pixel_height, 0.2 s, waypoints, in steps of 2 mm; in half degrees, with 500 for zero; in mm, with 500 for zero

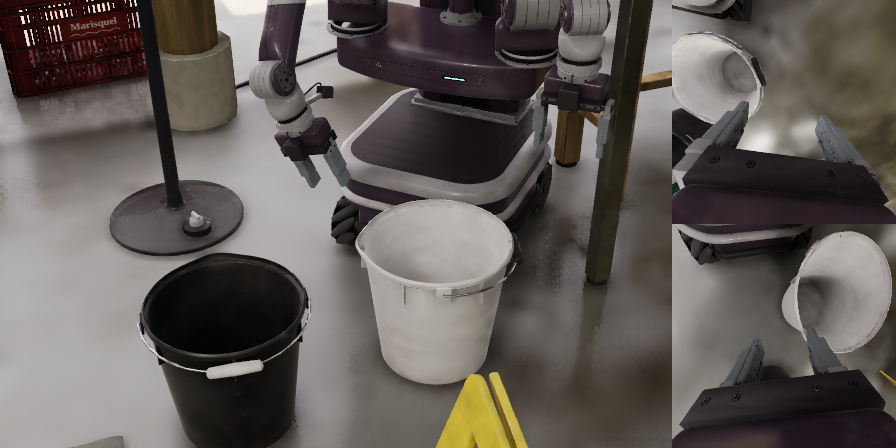R -49 893 1512, 39 92 6, 81 -31 -50, 60. L 360 773 1399, -1 100 0, 88 1 -47, 94. Camera 1254, -2 55 84, 100 4 0

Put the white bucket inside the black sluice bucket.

R347192164499500497500 L582137241500500499500
